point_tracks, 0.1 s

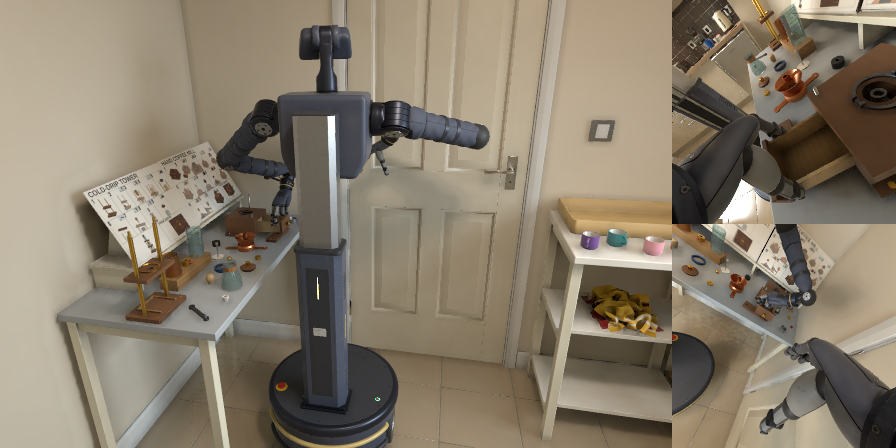R 153 -217 1910, 3 93 36, -92 -12 36, 96, tips 15 -12 123, 21 106 124, 4 106 125, -13 107 122, -28 104 102. L -258 -20 2051, -5 93 36, 24 -33 91, 80, tips 15 1 125, 24 -96 127, 6 -91 126, -10 -43 56, -22 -42 51. Base. Camera 1541, -3 -93 -36
0: (371.9, 141.9, 1.867)
1: (385.2, 171.7, 1.889)
2: (358.6, 169.6, 1.931)
3: (0.015, -0.012, 0.123)
4: (0.021, 0.106, 0.124)
5: (0.004, 0.106, 0.125)
6: (-0.013, 0.107, 0.122)
7: (-0.028, 0.104, 0.102)
10: (277.3, 192.8, 2.008)
11: (280.9, 215.0, 2.097)
12: (273.0, 222.3, 2.005)
13: (0.015, 0.001, 0.125)
14: (0.024, -0.096, 0.127)
15: (0.006, -0.091, 0.126)
16: (-0.010, -0.043, 0.056)
17: (-0.022, -0.042, 0.051)
base: (0.000, 0.000, 0.000)

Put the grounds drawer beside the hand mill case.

0: (371.8, 141.9, 1.867)
1: (385.1, 171.7, 1.889)
2: (358.5, 169.7, 1.932)
10: (276.3, 193.0, 2.009)
11: (279.3, 215.7, 2.090)
12: (272.4, 221.9, 2.013)
13: (0.016, -0.035, 0.124)
14: (0.023, -0.085, 0.128)
15: (0.005, -0.071, 0.123)
